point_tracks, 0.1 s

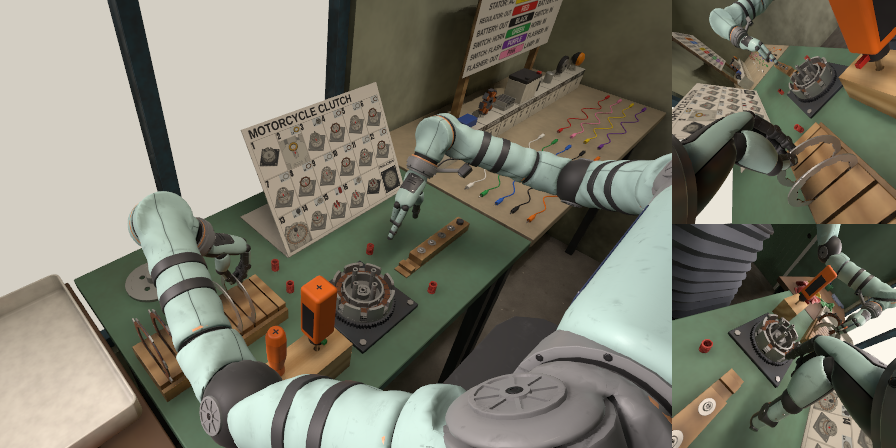R 145 2 923, -6 76 65, -65 46 -60, 58, tips 13 -9 104, 13 87 105, 5 36 63. L -181 96 771, -6 76 65, -72 42 -55, 0, tips 13 -34 104, 20 -44 104, 5 -43 105. Base. Camera 709, 6 -76 -65
0: (412.0, 177.6, 0.845)
1: (412.2, 215.6, 0.946)
2: (392.0, 232.6, 0.899)
3: (0.013, -0.009, 0.104)
4: (0.013, 0.087, 0.105)
5: (0.005, 0.036, 0.063)
10: (227.4, 226.0, 0.693)
11: (229.5, 279.2, 0.766)
12: (238.9, 273.7, 0.777)
13: (0.013, -0.034, 0.104)
14: (0.020, -0.044, 0.104)
15: (0.005, -0.043, 0.105)
base: (0.000, 0.000, 0.000)

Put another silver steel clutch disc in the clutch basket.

0: (412.2, 177.6, 0.845)
1: (412.3, 215.6, 0.946)
2: (392.1, 232.5, 0.900)
5: (0.005, 0.036, 0.062)
10: (226.0, 215.6, 0.680)
11: (228.4, 270.7, 0.752)
12: (238.1, 265.3, 0.763)
13: (0.015, -0.048, 0.098)
14: (0.018, -0.038, 0.102)
15: (0.005, -0.034, 0.101)
